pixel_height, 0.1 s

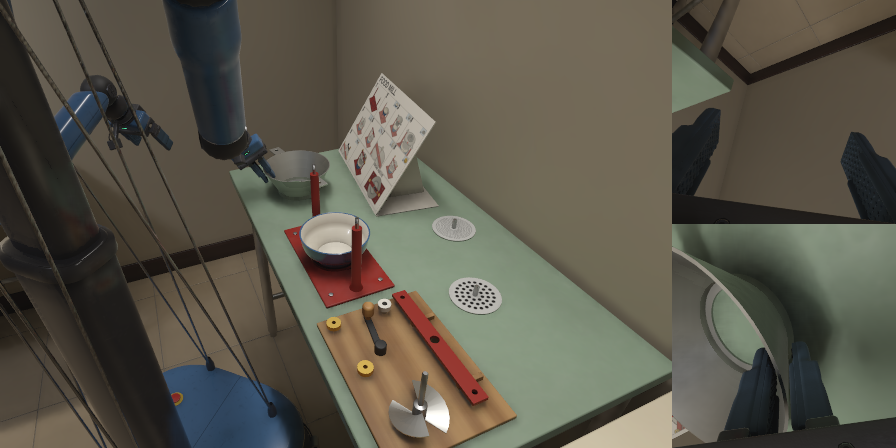R -213 657 1168, 47 87 13, -85 49 -22, 15. L -524 535 1153, 17 83 54, -95 0 31, 94. Base. Camera 721, -1 58 81, 100 2 0

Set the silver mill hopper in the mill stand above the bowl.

R267175064500500500486 L151141186
